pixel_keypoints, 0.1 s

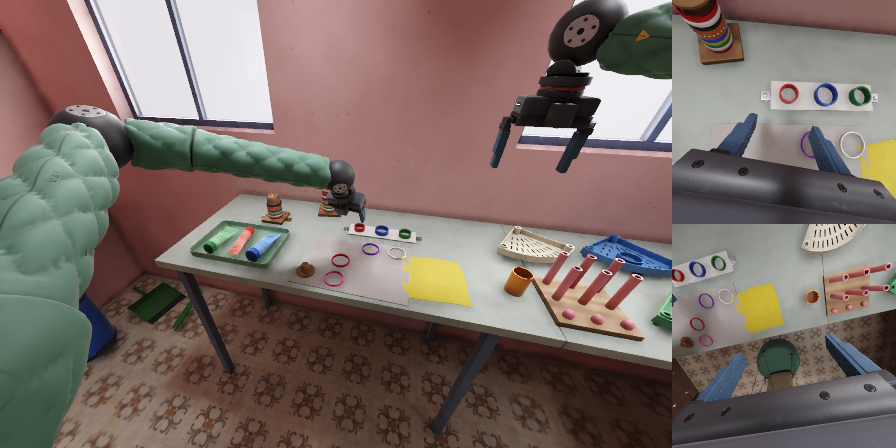R 389 -122 494, 0 84 54, 97 13 -21, 110. L 52 -28 830, 21 48 85, 90 24 -36, 72. Base. Camera 542, 0 -84 -55

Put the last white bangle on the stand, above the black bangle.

R719309499655405499727412499 L529464471547500471521490476 B500500500
